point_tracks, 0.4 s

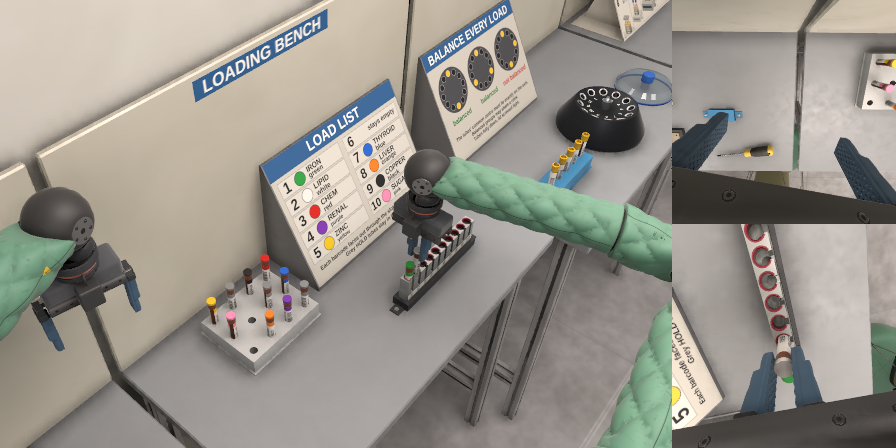R 167 57 1385, 0 72 70, 76 46 -47, 17. L -357 146 1015, 0 72 70, 80 -42 43, 110. Camera 1142, 0 -72 -70
0: (422.5, 207.8, 1.301)
1: (409.8, 246.7, 1.393)
2: (424.4, 255.2, 1.376)
10: (74.8, 266.4, 0.931)
11: (136.3, 300.2, 1.043)
12: (53.4, 342.0, 0.987)

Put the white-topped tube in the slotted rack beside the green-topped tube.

0: (421.4, 217.0, 1.318)
1: (410.6, 256.0, 1.408)
2: (421.5, 262.4, 1.395)
10: (75.0, 266.4, 0.931)
11: (136.4, 300.2, 1.043)
12: (53.5, 341.9, 0.987)
